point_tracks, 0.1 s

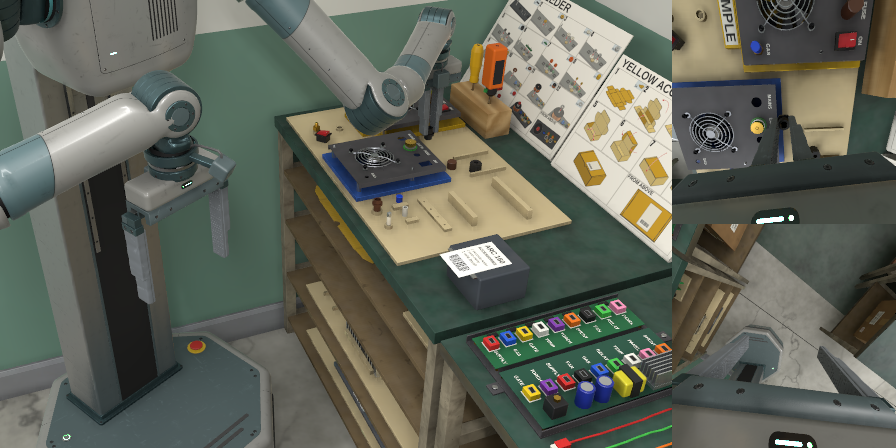R -214 64 1185, -1 82 57, -64 43 -63, 128. L 222 -230 1997, 0 82 57, 88 -27 39, 19. Base. Camera 1027, 1 -82 -57
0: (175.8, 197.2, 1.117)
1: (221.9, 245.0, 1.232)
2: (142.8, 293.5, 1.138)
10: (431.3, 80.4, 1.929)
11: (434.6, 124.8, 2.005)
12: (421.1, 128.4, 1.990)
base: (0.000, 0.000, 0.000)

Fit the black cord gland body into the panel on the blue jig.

0: (175.6, 197.2, 1.117)
1: (221.9, 245.0, 1.232)
2: (142.8, 293.5, 1.139)
10: (411.3, 75.8, 1.933)
11: (411.7, 121.3, 2.005)
12: (404.6, 123.1, 1.997)
